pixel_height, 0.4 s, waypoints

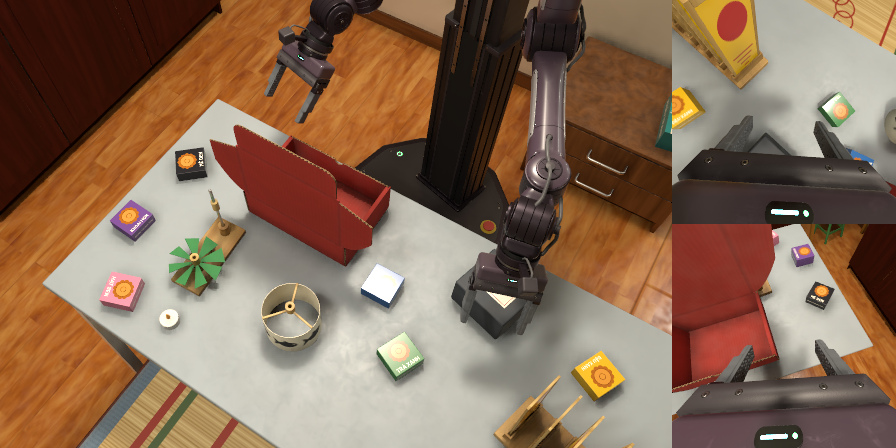R -126 1046 892, -48 76 -44, -68 0 73, 88. L 250 1074 424, -17 88 -45, -98 -9 20, 88. Base. Camera 1205, -2 87 50, 100 2 0

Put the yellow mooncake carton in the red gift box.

R285103159 L556337111518451497500 B500500500
